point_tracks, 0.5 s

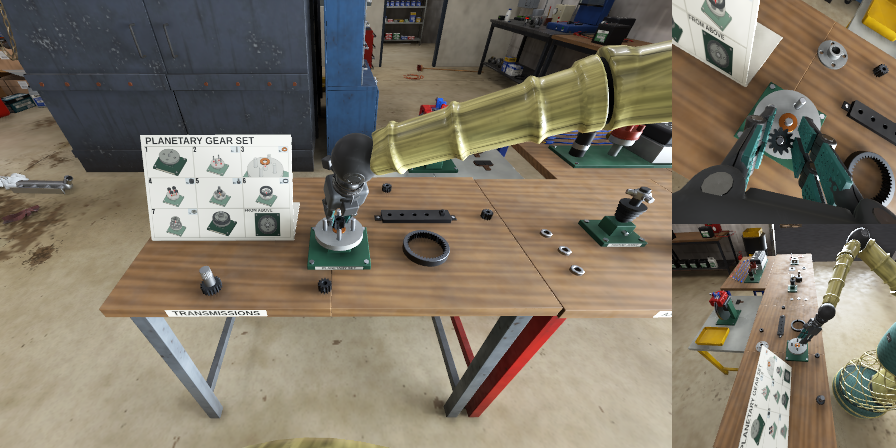R 5 -27 724, -13 37 92, 96 -17 20, 32. Base. Camera 1449, 0 -77 -64
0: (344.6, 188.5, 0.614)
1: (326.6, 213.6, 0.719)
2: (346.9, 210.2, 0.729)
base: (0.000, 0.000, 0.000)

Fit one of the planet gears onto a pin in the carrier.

0: (345.6, 191.4, 0.618)
1: (333.7, 214.9, 0.726)
2: (341.7, 213.5, 0.730)
